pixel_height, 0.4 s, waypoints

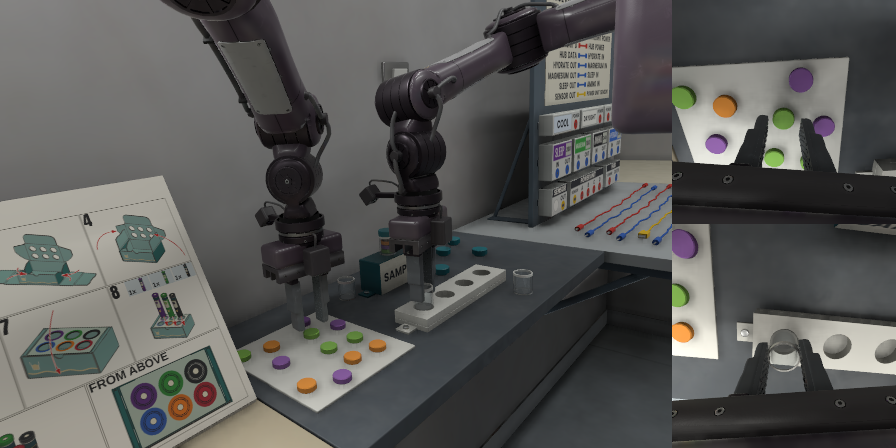R 110 274 673, 0 100 0, 56 0 83, 29. L -63 289 638, 0 100 0, 80 0 60, 31. Base. Camera 324, -2 23 97, 100 9 0

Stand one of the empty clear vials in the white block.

R422293041500500500497 L309316035 B500500500
